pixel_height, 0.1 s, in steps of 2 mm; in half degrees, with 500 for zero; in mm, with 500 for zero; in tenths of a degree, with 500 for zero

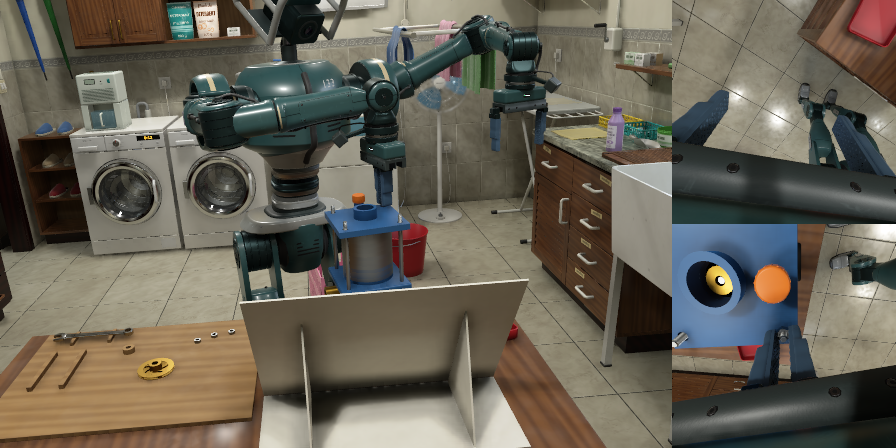R 76 356 1173, 1 100 1, -39 -1 92, 12. L 396 296 1353, 0 100 0, -92 0 -39, 110. Base. Camera 1463, -2 33 95, 100 6 0

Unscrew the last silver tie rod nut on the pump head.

R382197554499449501488 L516141584 B500500500
